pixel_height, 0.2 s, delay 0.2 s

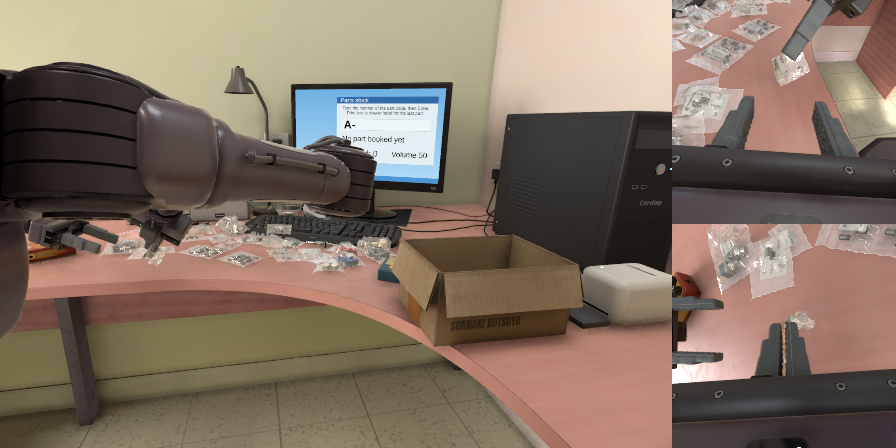R -395 262 772, -48 72 50, 85 52 8, 3. L -507 263 781, 94 35 -1, -1 0 -100, 56. Camera 321, 0 26 96, 100 -1 0

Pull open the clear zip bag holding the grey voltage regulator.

R152242061470511513503 L103242058500502499500
